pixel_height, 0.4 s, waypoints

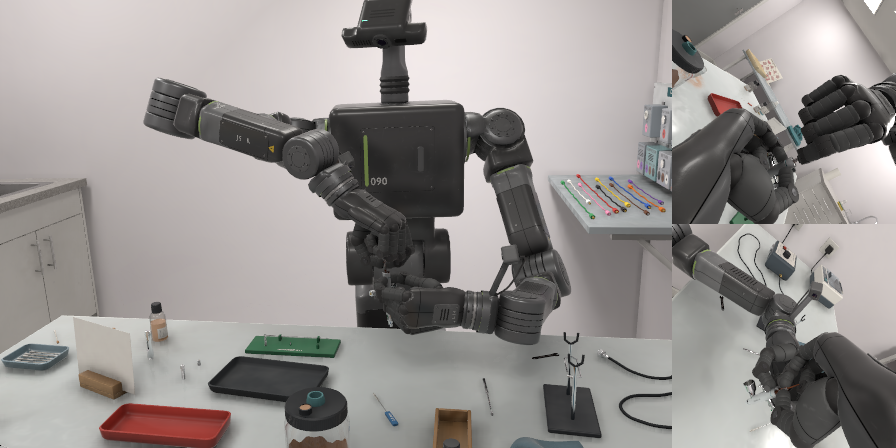R 67 313 935, 5 100 -4, 92 -6 -38, 0, tips 17 37 106, 20 53 108, 6 43 68, -10 41 61, -21 40 55. L 60 329 942, -69 -18 70, 71 0 70, 0, tips 18 -35 106, 19 -55 108, 7 -45 63, -10 -43 56, -22 -42 51. Base. Camera 502, -1 24 97, 100 4 0

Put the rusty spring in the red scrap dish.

R385257211500500499500t500502499i500498499m500500501r500500500l500500500 L381278173499500499500t503480489i505521482m500501500r500501501l501500500 B500500500
